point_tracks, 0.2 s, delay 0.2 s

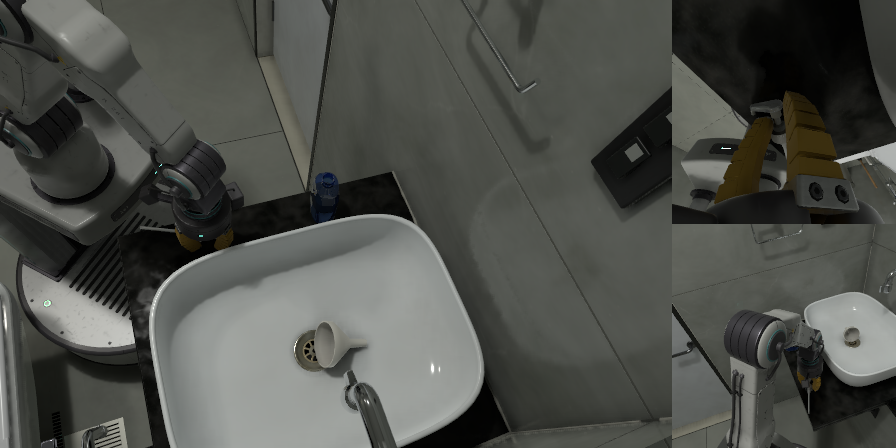R -230 28 850, -17 41 89, 4 91 -41, 29. Camera 1611, 13 -44 -89
0: (201.7, 209.1, 0.743)
1: (208.4, 226.2, 0.860)
2: (206.5, 251.2, 0.840)

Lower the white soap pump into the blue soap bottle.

0: (201.7, 197.1, 0.722)
1: (212.5, 220.0, 0.838)
2: (210.7, 242.4, 0.819)
